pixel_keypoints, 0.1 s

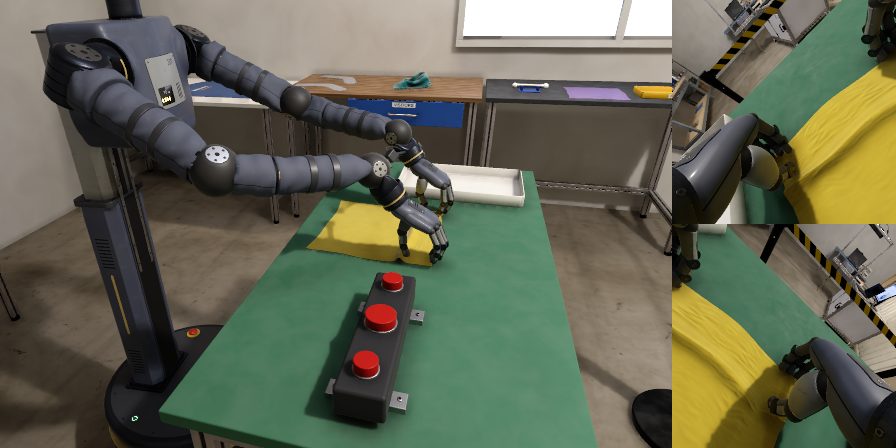R 187 63 1024, 4 89 45, 99 4 -16, 42, tips 16 18 124, 21 74 125, 4 75 126, -12 75 122, -28 77 109. L 252 -33 1210, 4 89 45, -90 -16 40, 14, tips 15 -34 123, 21 -61 124, 4 -64 125, -12 -64 122, -28 -66 109. Base. Camera 542, -3 -89 -46

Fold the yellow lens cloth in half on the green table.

R586471502570543501595546502t499500501i500500500m500499500r500499500l500500500 L598418502587480503603484500t500505501i500490502m500500501r500499500l500499500 B500500500
